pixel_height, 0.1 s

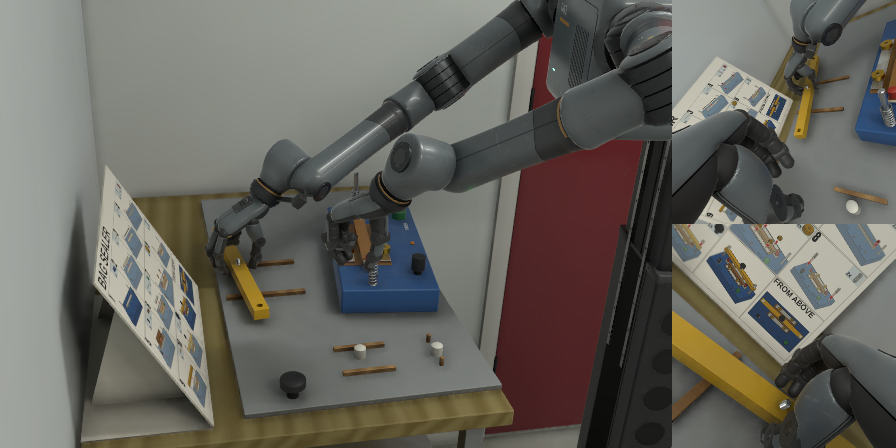R -164 796 1450, 0 100 1, -94 0 -34, 41, tips 17 18 124, 26 75 125, 6 75 125, -13 40 66. L 54 632 1181, 0 100 0, 84 0 -55, 28, tips 17 -24 124, 26 -69 124, 6 -69 124, -13 -40 67. Base. Camera 840, 1 44 90, 100 -3 0

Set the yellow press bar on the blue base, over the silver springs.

R237264041500500500501t500500500i500501500r500501499 L356257208500500500499t500501500i500500500m500500500r500500500 B500500500
